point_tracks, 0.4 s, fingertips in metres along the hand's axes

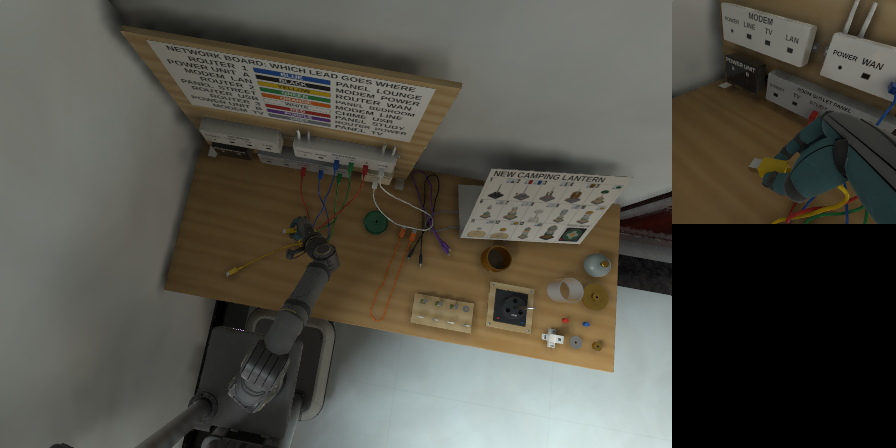R -136 21 1215, -55 18 82, 4 -97 24, 4, tips 13 27 104, 13 50 105, 6 38 53. Base. Camera 1356, 1 -19 -98
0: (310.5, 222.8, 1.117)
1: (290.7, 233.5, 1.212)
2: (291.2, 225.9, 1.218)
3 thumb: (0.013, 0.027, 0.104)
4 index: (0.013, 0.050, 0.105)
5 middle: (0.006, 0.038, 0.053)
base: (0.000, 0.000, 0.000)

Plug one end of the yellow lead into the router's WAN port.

0: (311.8, 213.7, 1.116)
1: (292.5, 215.2, 1.217)
2: (295.1, 209.4, 1.221)
3 thumb: (0.015, 0.046, 0.097)
4 index: (0.016, 0.032, 0.097)
